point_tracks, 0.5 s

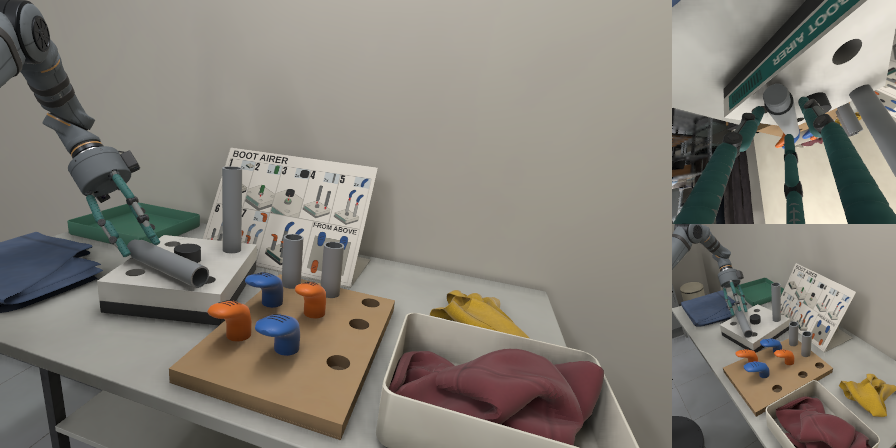R -393 33 827, 55 83 -7, 17 -3 99, 61. Base. Camera 430, 8 -95 -30
0: (111.5, 190.4, 0.835)
1: (128.3, 240.7, 0.787)
2: (153.7, 238.0, 0.867)
base: (0.000, 0.000, 0.000)

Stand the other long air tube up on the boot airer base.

0: (126.8, 172.7, 0.781)
1: (126.1, 238.6, 0.748)
2: (165.3, 226.9, 0.842)
